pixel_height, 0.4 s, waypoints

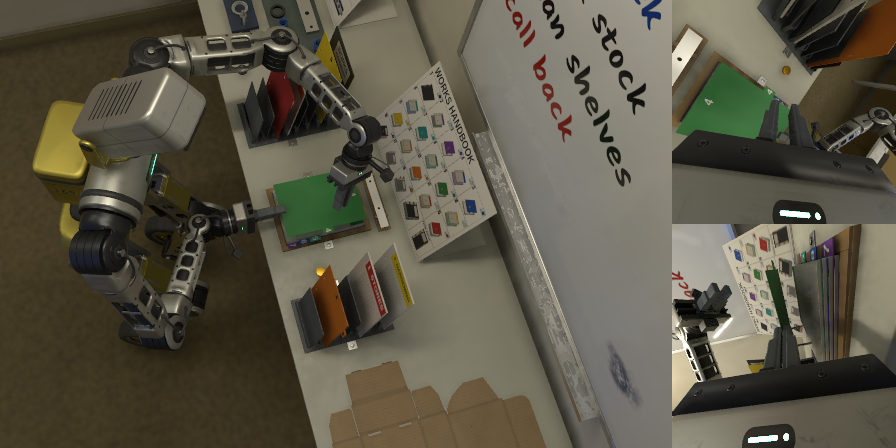R -25 1841 712, 96 4 28, -4 100 -2, 0. L 119 1724 689, -20 85 -49, -66 -49 -58, 15. Base. Camera 1916, 6 94 35, 100 -6 0

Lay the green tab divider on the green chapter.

R280212051500500500499 L363209245477506473500 B500500500
